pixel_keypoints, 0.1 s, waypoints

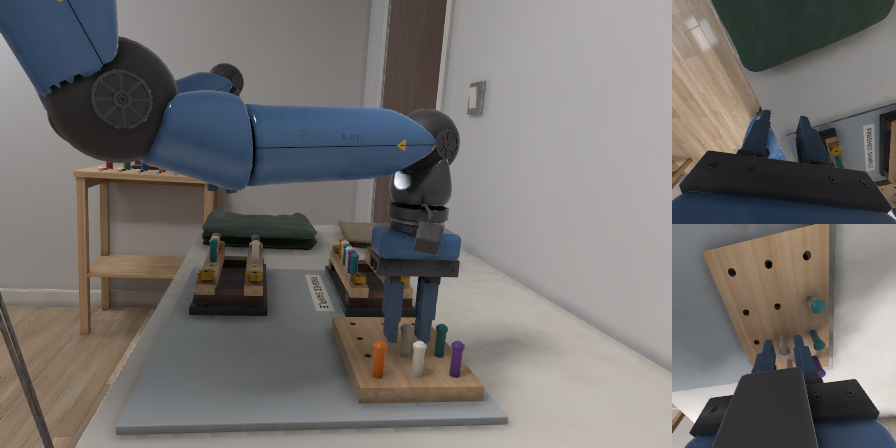R 85 127 589, -7 98 18, 99 4 16, 29. L -250 -83 1073, -7 98 18, 93 13 -35, 38. Base. Camera 1067, 7 -98 -18

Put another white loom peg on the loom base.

R579510500561655504577654496 L388360499397445499375441500 B500499500
